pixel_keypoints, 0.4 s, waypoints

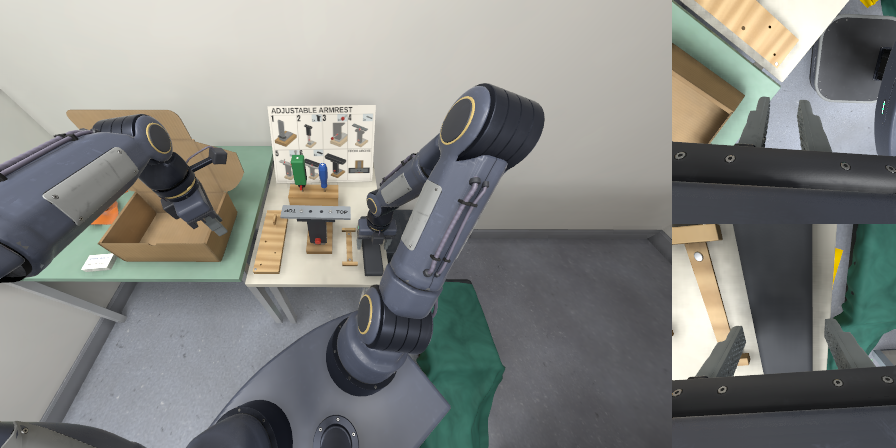R 123 73 782, 0 60 80, 100 0 1, 80. L -267 1 523, 11 54 84, 56 66 -50, 28. Base. Camera 697, 0 -60 -80

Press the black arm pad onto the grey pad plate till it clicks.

R538497538519528534548527534 L347447500 B500500500
